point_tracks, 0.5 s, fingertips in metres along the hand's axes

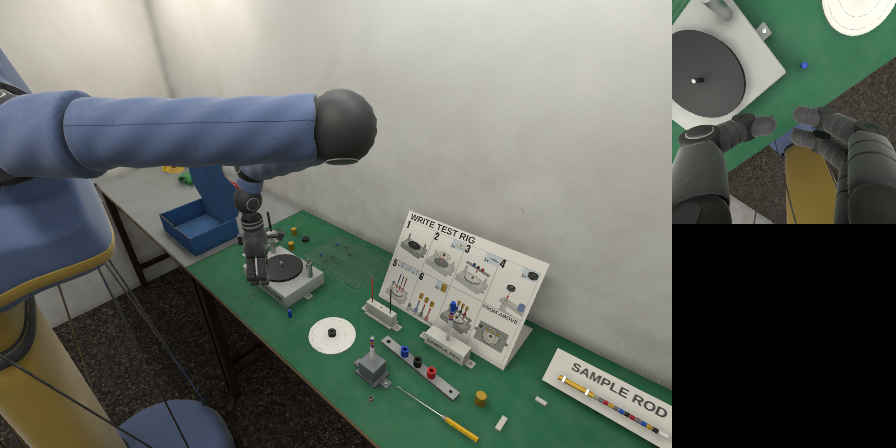R -224 160 1132, 5 86 51, 4 51 -86, 18, tips 0 -21 158, 15 19 160, -15 20 160. Base. Camera 1653, -5 -85 -52
0: (255.5, 242.8, 1.070)
1: (262.7, 271.5, 1.148)
2: (261.1, 279.3, 1.115)
3 thumb: (0.000, -0.021, 0.158)
4 index: (0.015, 0.019, 0.160)
5 middle: (-0.015, 0.020, 0.160)
base: (0.000, 0.000, 0.000)

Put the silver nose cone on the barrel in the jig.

0: (239.6, 249.1, 1.147)
1: (244.1, 276.1, 1.223)
2: (248.8, 282.0, 1.196)
3 thumb: (0.000, -0.020, 0.159)
5 middle: (-0.015, 0.019, 0.160)
